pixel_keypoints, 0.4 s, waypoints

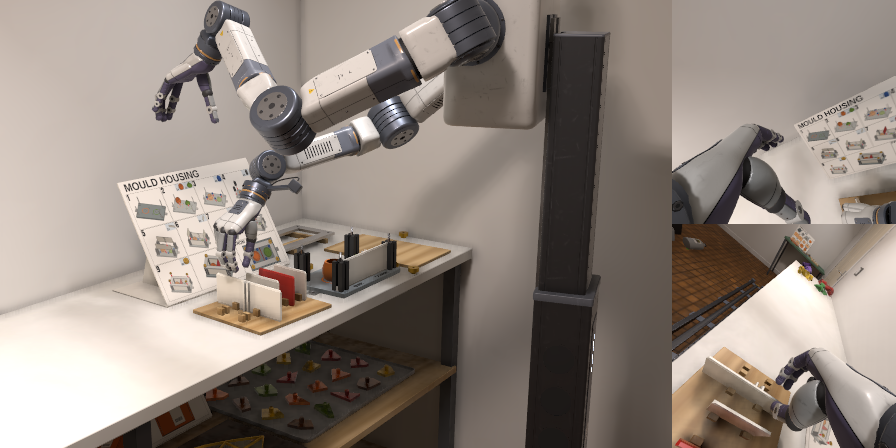R -209 85 1903, -1 97 24, -64 17 -75, 23, tips 15 28 124, 23 66 126, 7 66 125, -10 40 66, -22 39 59. L -307 -227 1857, 0 97 25, 91 10 -39, 96, tips 15 12 123, 21 -106 124, 4 -106 125, -13 -107 122, -28 -104 102. Base. Camera 666, 0 -97 -25

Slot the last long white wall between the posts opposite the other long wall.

R402494502411570504395578501t500500500m500500500r500500500l500500500 L352252500 B500500500
